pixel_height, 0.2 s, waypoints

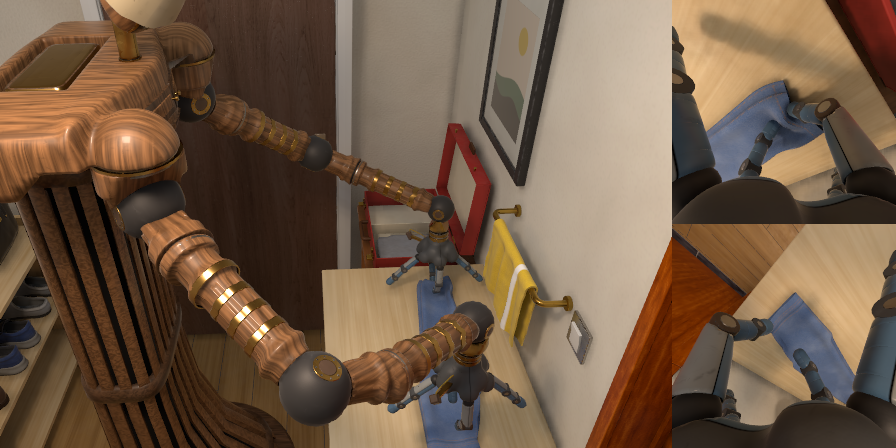R 264 1112 825, 0 100 0, -4 0 100, 50, tips 0 -35 179, 146 0 157, 0 35 178, -146 0 157. L 310 1261 1421, 1 100 -8, -4 8 100, 23, tips 0 20 180, 146 0 157, 0 -23 179, -146 0 157. Base. Camera 1341, 0 58 81, 100 1 0

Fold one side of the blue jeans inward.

R455409229500500500501t500500500i500500500m500500500r500500500 L433284077500500500496t500494499i500500500m500500499r500500500 B500500500
